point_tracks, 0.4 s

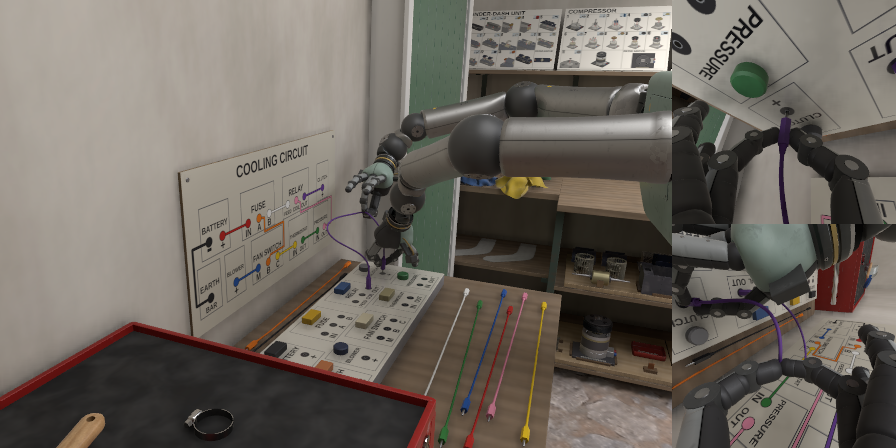R 68 -32 1314, -37 75 -56, -20 -65 -73, 0, tips 0 -11 130, 23 78 145, 0 3 133, -23 78 145. L 118 91 1333, -15 64 75, -94 15 -32, 4, tips 0 12 144, 23 -78 145, 0 -9 146, -23 -78 145. Base. Camera 544, 1 -96 -29
0: (378.6, 175.8, 1.380)
1: (363.6, 212.7, 1.321)
2: (362.2, 207.2, 1.306)
3: (0.000, -0.011, 0.130)
4: (0.023, 0.078, 0.145)
5: (0.000, 0.003, 0.133)
6: (-0.023, 0.078, 0.145)
10: (394.1, 229.1, 1.243)
11: (378.4, 260.5, 1.329)
12: (387.0, 258.9, 1.337)
13: (0.000, 0.012, 0.144)
14: (0.023, -0.078, 0.145)
15: (0.000, -0.009, 0.146)
16: (-0.023, -0.078, 0.145)
base: (0.000, 0.000, 0.000)

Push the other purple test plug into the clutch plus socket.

0: (372.6, 181.4, 1.375)
1: (358.0, 222.1, 1.330)
2: (356.3, 217.6, 1.313)
3: (0.000, -0.002, 0.125)
5: (0.000, -0.012, 0.122)
10: (394.2, 233.6, 1.244)
11: (379.1, 264.5, 1.331)
12: (386.4, 263.1, 1.338)
13: (0.000, -0.011, 0.131)
15: (0.000, 0.026, 0.123)
16: (-0.023, -0.079, 0.145)
